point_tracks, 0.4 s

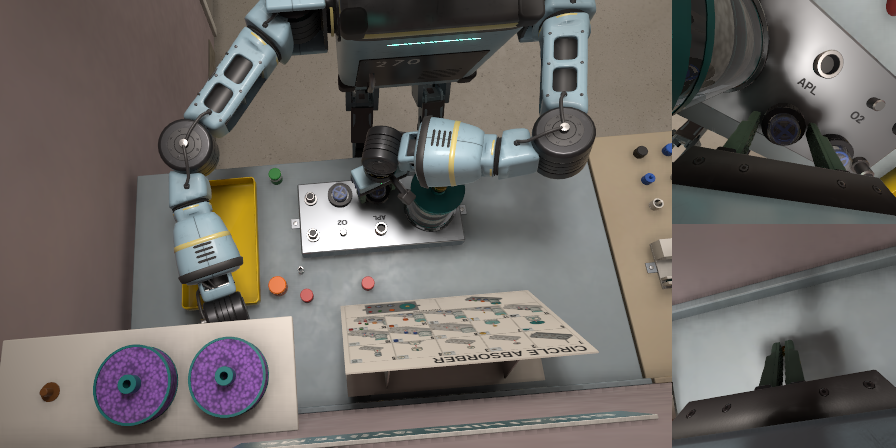R -184 305 1063, 6 68 73, -100 9 0, 5. L 93 -76 1147, 3 31 95, -91 41 -10, 65. Base. Camera 1133, -2 -31 -95
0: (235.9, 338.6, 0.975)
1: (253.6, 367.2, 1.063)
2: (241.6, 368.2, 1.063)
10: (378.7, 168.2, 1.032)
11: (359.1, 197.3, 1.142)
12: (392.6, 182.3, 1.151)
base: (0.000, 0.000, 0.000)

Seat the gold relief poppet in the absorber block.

0: (236.0, 338.8, 0.976)
1: (252.4, 367.3, 1.064)
2: (242.8, 368.1, 1.064)
10: (378.6, 168.6, 1.032)
11: (371.2, 207.0, 1.134)
12: (380.3, 173.3, 1.159)
